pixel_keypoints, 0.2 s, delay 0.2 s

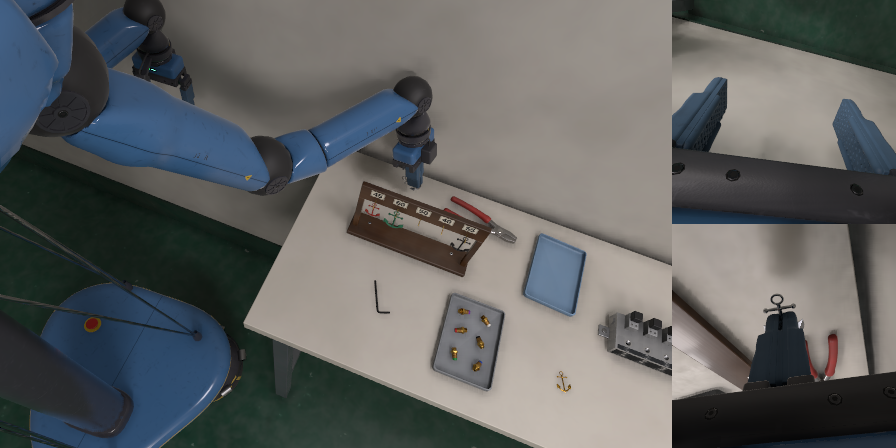R 177 -98 1054, 15 63 76, 56 -69 46, 1. L -389 -290 1095, -10 51 85, -95 -31 7, 94. Base. Camera 898, 10 -51 -85

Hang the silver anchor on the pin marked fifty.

R583350406582416423587410419 L321250500 B500500500
